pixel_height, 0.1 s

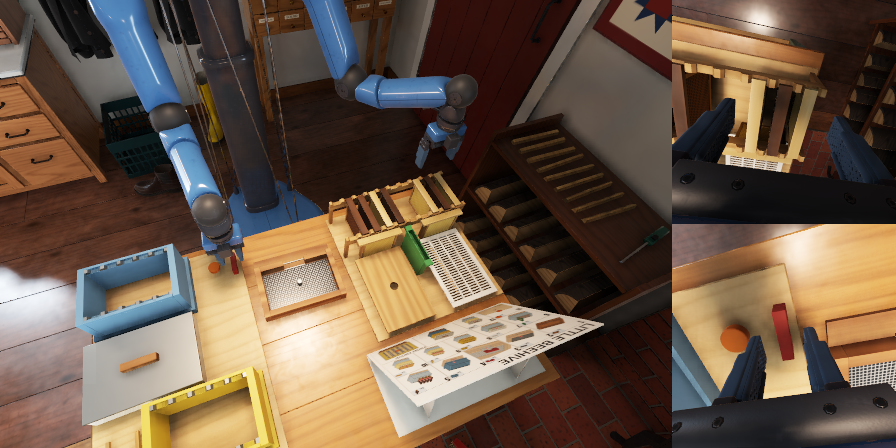R -264 860 453, 0 100 0, 95 0 30, 40. L 317 716 716, 0 100 0, 93 0 36, 94. Base. Camera 921, 3 83 55, 100 -4 0

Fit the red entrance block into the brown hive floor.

R232259043500500500500 L434157205
